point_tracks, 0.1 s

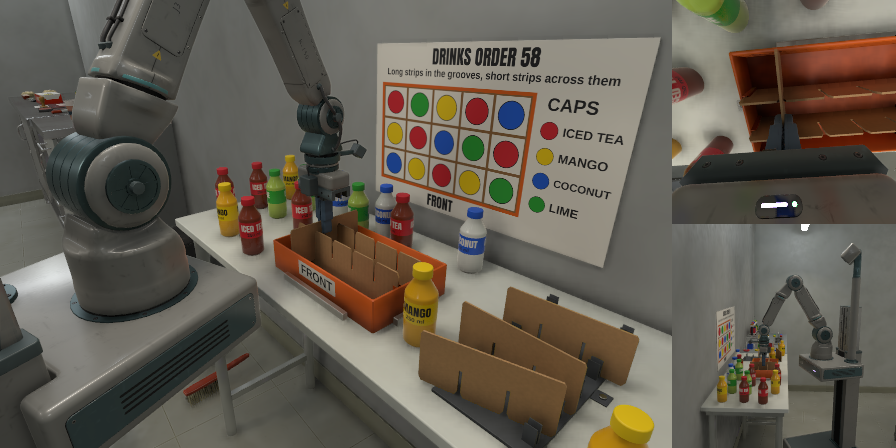R -23 4 875, 2 92 39, 63 29 -72, 1. Base. Camera 434, -2 -92 -39
0: (321.8, 168.3, 0.829)
1: (320.8, 223.4, 0.883)
2: (327.1, 226.4, 0.868)
base: (0.000, 0.000, 0.000)

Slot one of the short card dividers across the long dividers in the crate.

0: (322.2, 177.2, 0.836)
1: (321.3, 231.4, 0.890)
2: (327.2, 234.4, 0.875)
